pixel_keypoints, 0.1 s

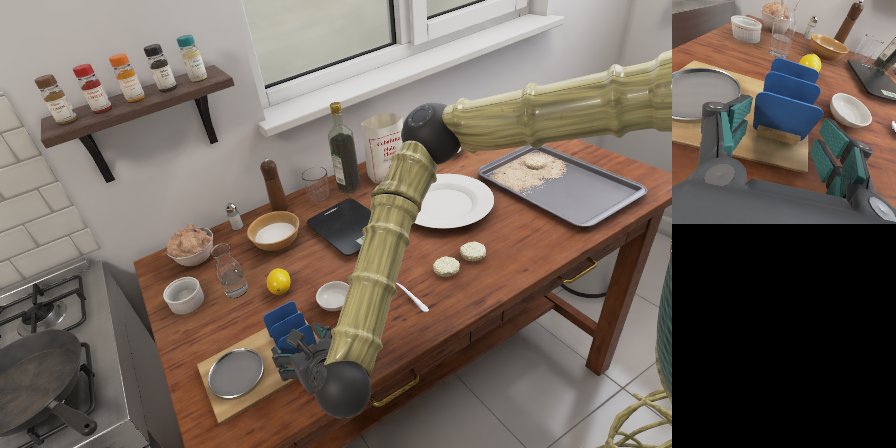R -70 249 895, -35 -1 94, 86 -41 31, 86. Base. Camera 1632, -16 -79 -60

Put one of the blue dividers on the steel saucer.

R483708502441701502487663502 B500500500
